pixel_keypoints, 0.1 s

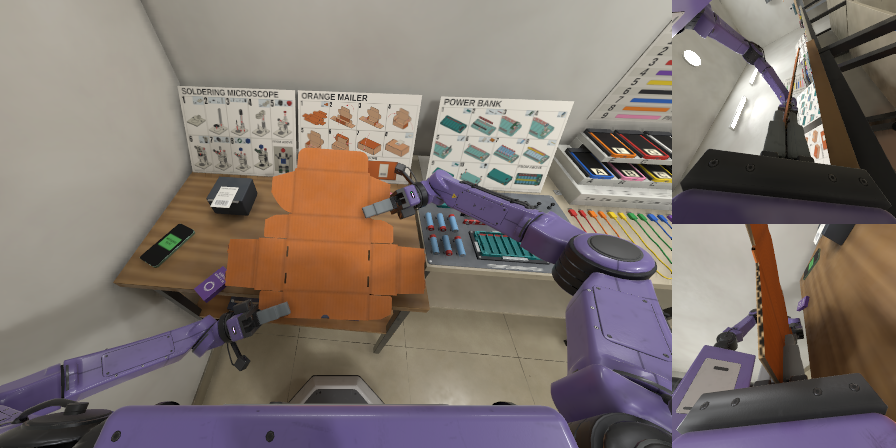R 81 -30 609, -94 32 -10, -6 12 99, 6. L -123 203 572, 94 -33 -2, 3 4 100, 6. Base. Head 0 52. Camera 1436, 0 -62 -78

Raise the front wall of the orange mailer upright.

R576460464532483488531482476 L400649479449624484447625497 B500500500 E500500
